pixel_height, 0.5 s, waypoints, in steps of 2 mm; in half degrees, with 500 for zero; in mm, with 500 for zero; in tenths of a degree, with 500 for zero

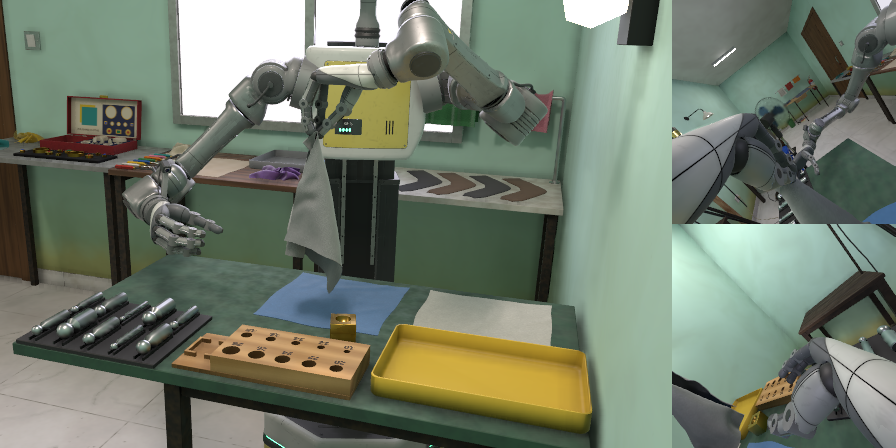R -237 365 1186, 94 18 -29, -30 0 -95, 54, tips 13 16 134, 25 86 136, 7 86 135, -11 86 131. L -29 156 1156, -40 90 15, 85 43 -31, 0, tips 17 -41 135, 25 -50 134, 7 -53 137, -11 -52 132. Base. Camera 1303, 1 28 96, 100 -2 0

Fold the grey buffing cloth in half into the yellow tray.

R206232468500499499499t500499500i500500499 L316126573500503499500t502485495i499505498m499506497
